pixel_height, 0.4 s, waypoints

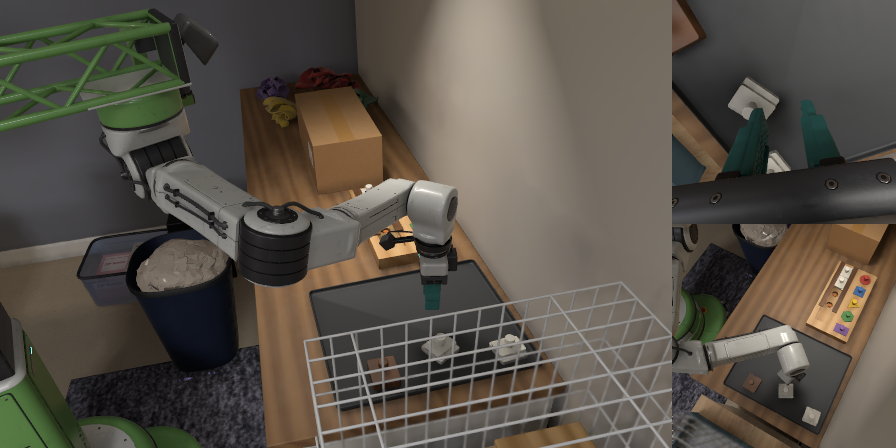R 139 744 794, 0 100 0, 6 0 100, 33. Base. Camera 852, -4 57 82, 100 7 0

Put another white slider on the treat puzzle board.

R437320083500508500500 B500500500
